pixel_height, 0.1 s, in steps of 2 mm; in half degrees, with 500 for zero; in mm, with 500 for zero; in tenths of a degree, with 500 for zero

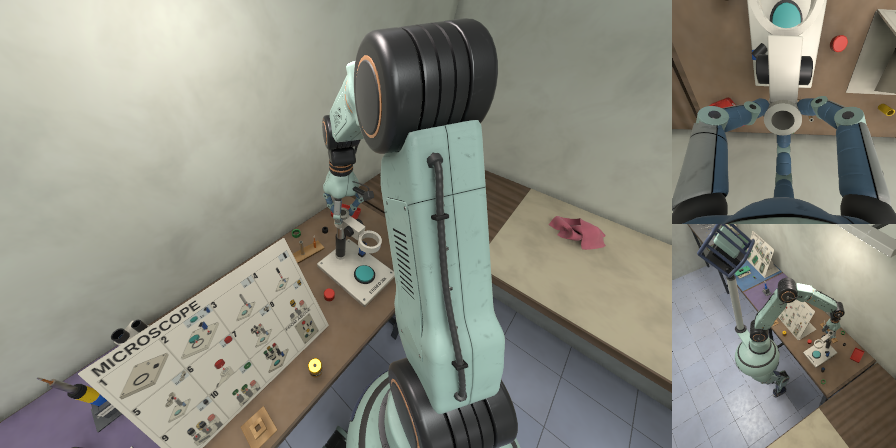R 15 519 547, 2 100 -1, -95 1 -30, 35, tips 0 -27 145, 22 12 145, -21 12 144. Base. Camera 1543, 0 72 70, 100 0 0

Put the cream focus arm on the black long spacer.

R340214510496499496485t500524488i473481482m523484487 B500500500
